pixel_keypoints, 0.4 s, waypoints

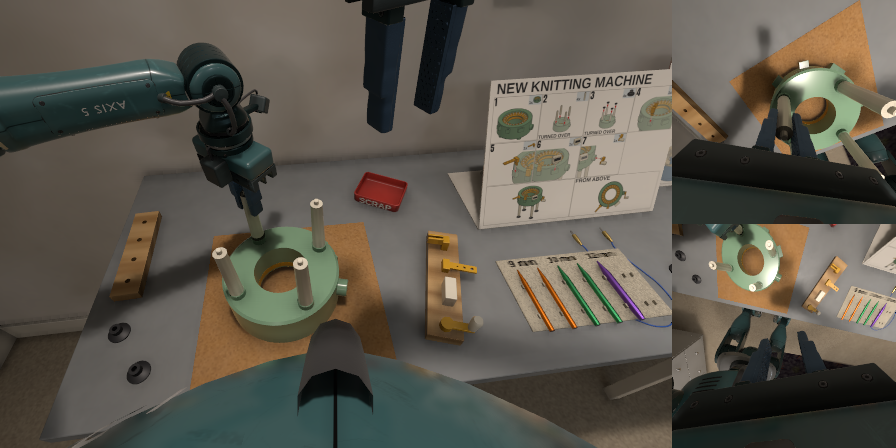R 53 -92 249, 2 67 74, 83 -42 36, 38. L -142 -33 534, 1 64 77, 82 43 -37, 19. Base. Head 0 49. Camera 550, 0 -66 -75

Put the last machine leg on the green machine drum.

R600078499 L394378504418477501407462501 B500500500
